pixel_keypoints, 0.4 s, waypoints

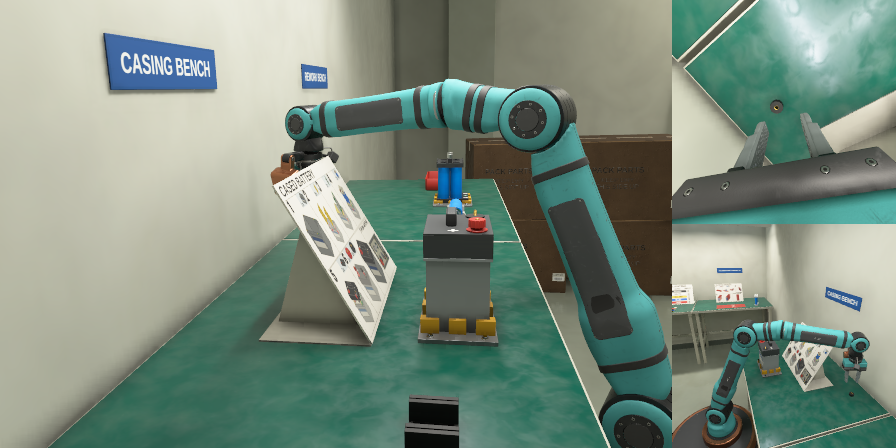R -64 -27 1463, 2 97 23, 86 10 -51, 44. Camera 403, -4 -97 -22

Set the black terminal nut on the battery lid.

R465443513456511509478513513
